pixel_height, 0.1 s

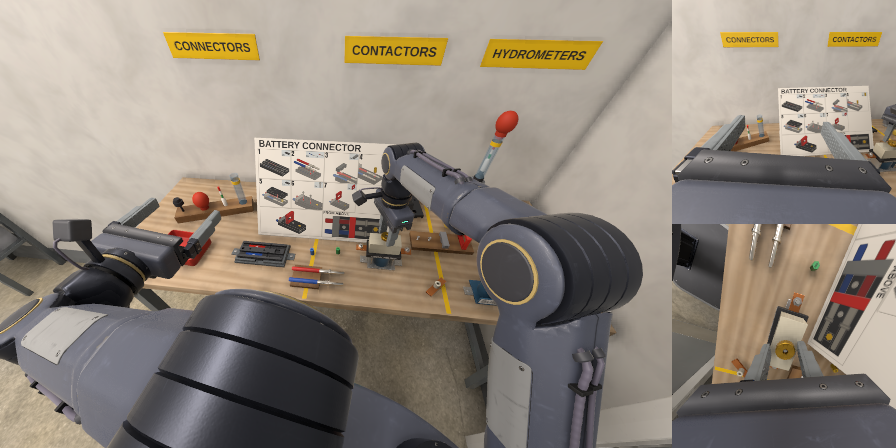R 135 490 431, 0 100 0, -29 0 96, 37. L -275 302 321, 17 9 98, 98 10 -18, 110. Base. Head 21 46. Camera 609, 0 72 69, 100 0 0

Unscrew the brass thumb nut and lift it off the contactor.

R386234119500559500500 L182211306500500500500 B500500500 E501500
